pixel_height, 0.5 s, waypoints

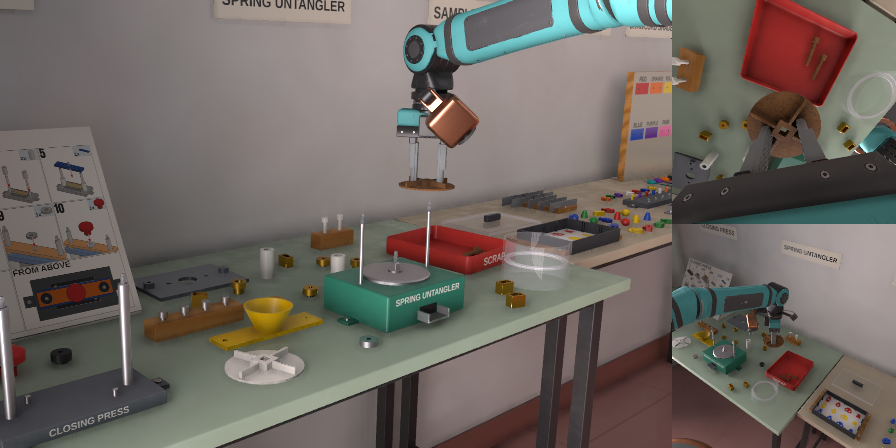R 167 228 1362, -1 100 -1, 98 0 -19, 35. Camera 396, 0 23 97, 100 -2 0

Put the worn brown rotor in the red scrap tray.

R434211084501506499490
